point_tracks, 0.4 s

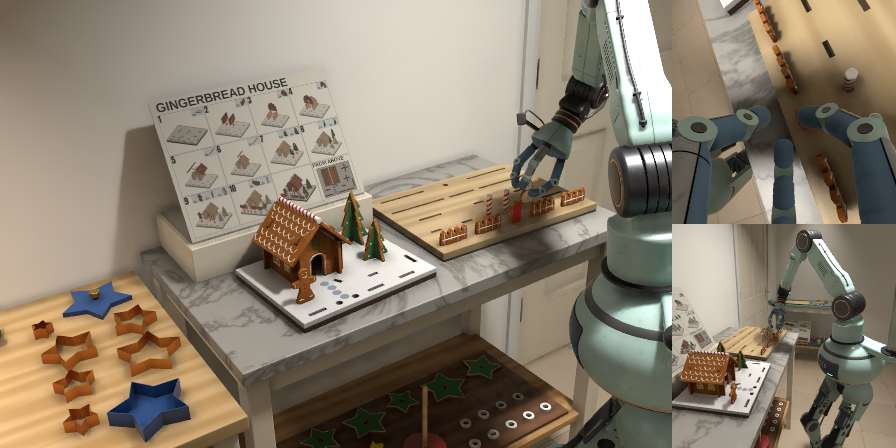R 413 -84 1630, -54 84 2, 31 17 93, 28, tips 0 -22 147, 19 11 147, -19 11 147. Camera 1628, -5 -90 -44
0: (554.1, 138.0, 1.628)
1: (523.2, 181.9, 1.608)
2: (524.8, 186.8, 1.653)
3: (0.000, -0.022, 0.147)
4: (0.019, 0.011, 0.147)
5: (-0.019, 0.011, 0.147)

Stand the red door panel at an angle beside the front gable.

0: (557.9, 146.2, 1.646)
1: (526.2, 189.4, 1.629)
2: (528.6, 194.2, 1.673)
